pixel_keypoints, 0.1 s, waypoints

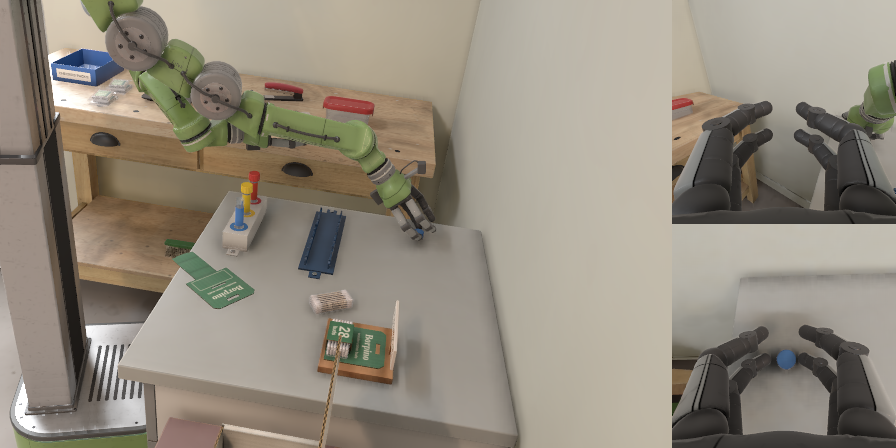R 200 4 1341, 62 72 31, -13 48 -87, 33, tips 18 -24 147, 18 25 147, -18 25 147, -18 -24 147. L -78 -227 1394, 92 -9 37, 37 50 -78, 25, tips 18 20 146, 18 -21 147, -18 -21 146, -18 21 147. Base. Camera 679, 11 -86 -50

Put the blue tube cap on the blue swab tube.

R556443500586495495586508504t500508500i500492500m500493500r500507500 L417358500470360502464351498t500499499i500501500m500500500r500500499 B500500500
